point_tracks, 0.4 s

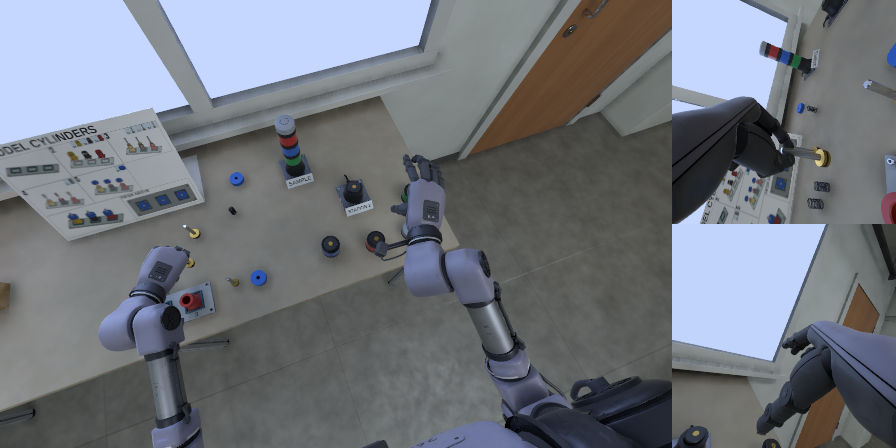R 150 -87 636, -13 -42 90, 24 -89 -38, 96, tips 15 -12 123, 26 105 124, 5 106 125, -16 106 122, -40 102 103. L -404 85 726, -39 -14 91, -48 88 -7, 0, tips 14 -36 124, 21 -55 126, 5 -45 63, -12 -43 56, -28 -40 51. Base. Camera 1685, 0 -36 -93
0: (423.5, 203.3, 0.528)
1: (393.6, 207.8, 0.658)
2: (410.5, 158.9, 0.614)
3: (0.015, -0.012, 0.123)
4: (0.026, 0.105, 0.124)
5: (0.005, 0.106, 0.125)
6: (-0.016, 0.106, 0.122)
7: (-0.040, 0.102, 0.103)
10: (171.0, 269.8, 0.617)
11: (175.5, 259.7, 0.726)
12: (179.5, 252.8, 0.727)
13: (0.014, -0.036, 0.124)
14: (0.021, -0.055, 0.126)
15: (0.005, -0.045, 0.063)
16: (-0.012, -0.043, 0.056)
17: (-0.028, -0.040, 0.051)
base: (0.000, 0.000, 0.000)

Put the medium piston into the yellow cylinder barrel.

0: (423.2, 203.4, 0.528)
1: (393.4, 207.8, 0.658)
2: (410.4, 159.0, 0.614)
10: (133.2, 295.3, 0.584)
11: (136.3, 289.0, 0.685)
12: (138.0, 280.7, 0.687)
13: (0.018, -0.048, 0.120)
14: (0.020, -0.044, 0.121)
17: (-0.027, -0.040, 0.051)
